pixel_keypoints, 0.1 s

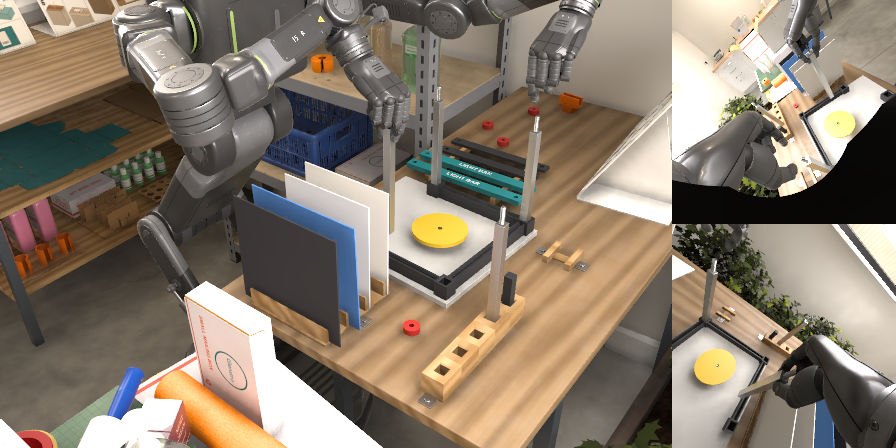R 91 -156 1217, 6 83 55, 73 34 -60, 3, tips 15 33 124, 17 57 126, 6 45 63, -10 42 56, -22 41 51. L 363 -234 1243, 4 83 56, 67 -43 60, 18, tips 15 -24 124, 15 -70 126, 6 -44 75, -10 -41 66, -21 -40 59. Base. Camera 1629, -5 -83 -56

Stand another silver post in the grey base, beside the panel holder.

R524258519523354518530358520t505528489i504473487r500500500l501499500 L713201500708297499699305501t500500500i500500500m500501499r500500500l500500500 B500500500
